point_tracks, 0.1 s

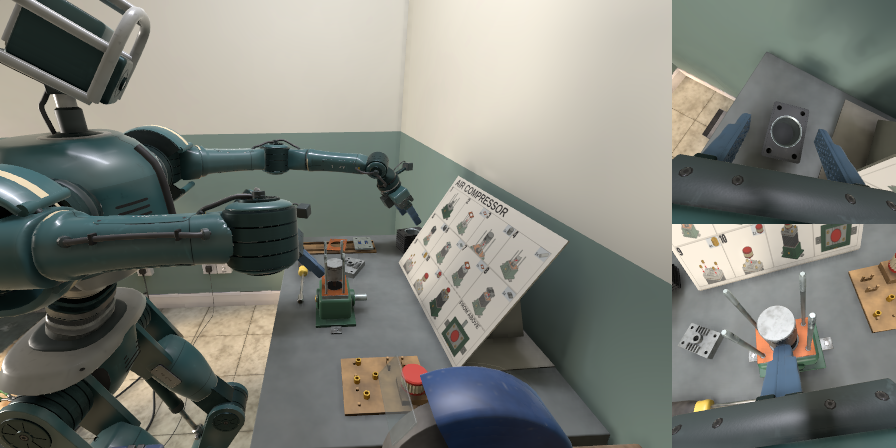R -38 106 761, 67 67 33, 8 38 -92, 0. L 233 -26 1068, 55 68 48, 32 37 -87, 78. Base. Camera 497, -1 -93 -38
0: (279.5, 235.1, 0.722)
1: (317.8, 267.7, 0.771)
2: (318.1, 272.2, 0.752)
10: (390.8, 187.0, 1.010)
11: (416.9, 220.4, 1.025)
12: (401.1, 209.6, 1.111)
base: (0.000, 0.000, 0.000)

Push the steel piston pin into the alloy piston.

0: (280.3, 235.0, 0.722)
1: (318.6, 267.6, 0.771)
2: (318.9, 272.1, 0.753)
10: (390.9, 187.0, 1.010)
11: (416.9, 220.5, 1.025)
12: (401.1, 209.7, 1.111)
